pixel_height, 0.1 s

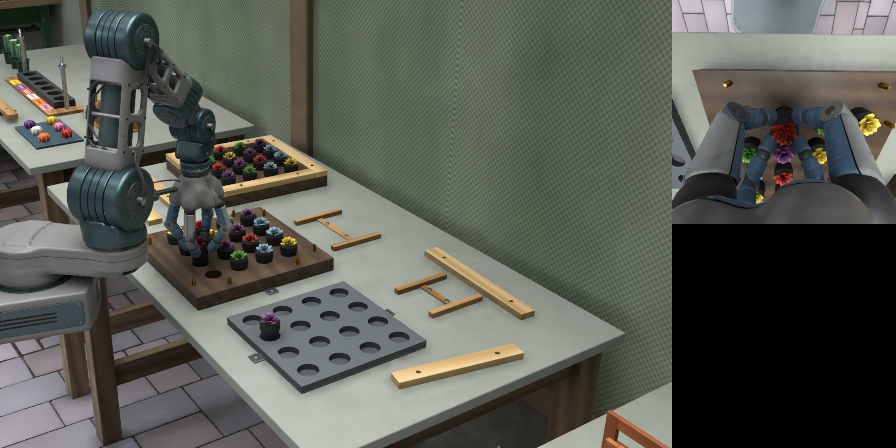R -272 824 1674, 0 100 0, 18 0 98, 33, tips 0 -26 158, 27 0 157, 0 26 157, -25 0 157. Base. Camera 894, 1 42 91, 100 -1 0

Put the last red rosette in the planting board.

R199251052500500500486t500507497i492500497m500489496r509500496 B500500500
